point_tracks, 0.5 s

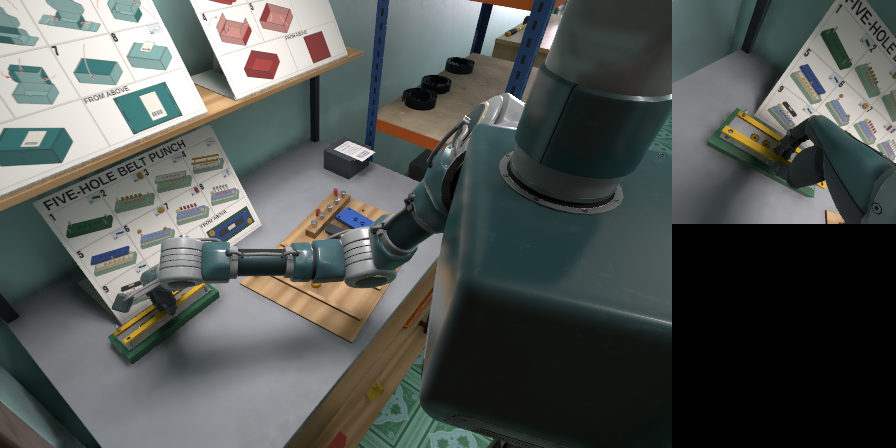R -350 173 809, -4 76 65, -76 -44 47, 6, tips 15 35 124, 23 56 126, 7 57 125, -11 43 56, -22 42 50. Base. Camera 736, 3 -75 -66
0: (150.9, 266.6, 0.731)
1: (170.1, 309.6, 0.803)
2: (163.0, 302.9, 0.816)
3: (0.015, 0.035, 0.124)
4: (0.023, 0.056, 0.126)
5: (0.007, 0.057, 0.125)
6: (-0.011, 0.043, 0.056)
7: (-0.022, 0.042, 0.050)
base: (0.000, 0.000, 0.000)

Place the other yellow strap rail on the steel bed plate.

0: (151.6, 267.8, 0.735)
1: (169.7, 309.8, 0.808)
2: (164.3, 304.6, 0.818)
3: (0.017, 0.052, 0.118)
4: (0.022, 0.047, 0.122)
5: (0.006, 0.050, 0.122)
